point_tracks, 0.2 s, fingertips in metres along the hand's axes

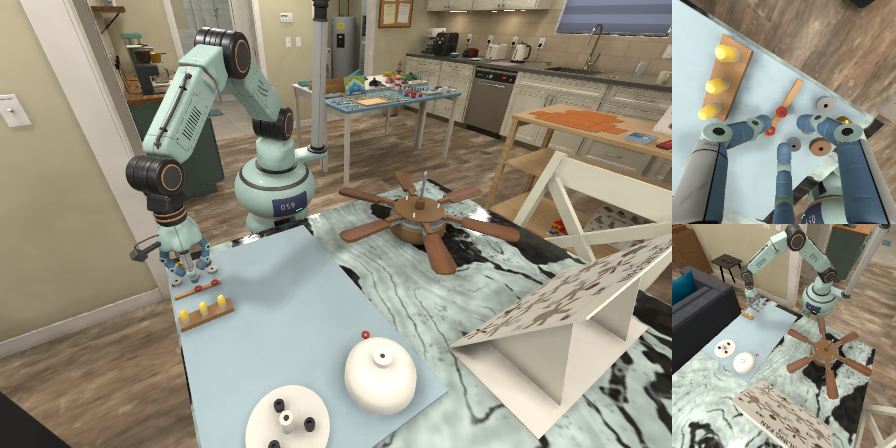R -345 113 721, 1 82 57, -51 -49 71, 34, tips 0 -25 147, 22 13 146, -21 13 146. Base. Camera 574, 0 -82 -57
0: (176.0, 229.4, 0.653)
1: (193.2, 277.0, 0.702)
2: (189.5, 263.5, 0.740)
3 thumb: (0.000, -0.025, 0.147)
4 index: (0.022, 0.013, 0.146)
5 middle: (-0.021, 0.013, 0.146)
base: (0.000, 0.000, 0.000)

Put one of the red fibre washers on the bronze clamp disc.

0: (176.3, 230.2, 0.654)
1: (193.4, 277.6, 0.703)
2: (189.7, 264.1, 0.742)
4 index: (0.022, 0.012, 0.146)
